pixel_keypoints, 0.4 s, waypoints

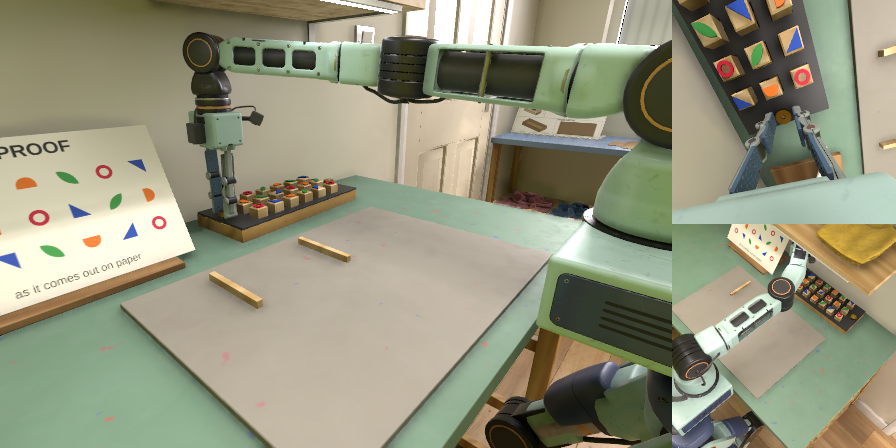R -227 -39 786, 0 94 35, 71 25 -66, 32. Base. Camera 301, 0 -93 -36

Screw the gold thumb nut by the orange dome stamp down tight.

R382381501375470478401470524
